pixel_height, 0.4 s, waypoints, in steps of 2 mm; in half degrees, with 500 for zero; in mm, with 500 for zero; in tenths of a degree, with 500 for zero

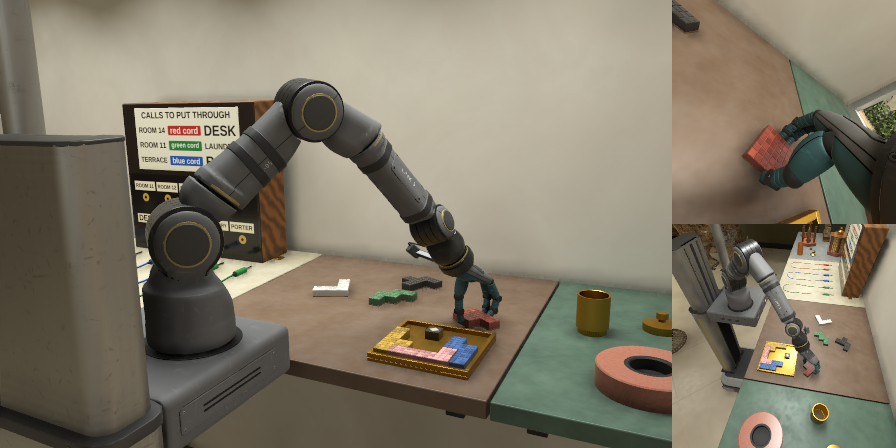R 251 425 1114, 0 100 0, 91 0 42, 46, tips 13 9 105, 20 68 106, 5 68 105. Base. Camera 1302, -1 21 98, 100 3 0

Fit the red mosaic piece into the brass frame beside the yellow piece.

R474311441500500500485t502522496i499489498m500489498 B500500500
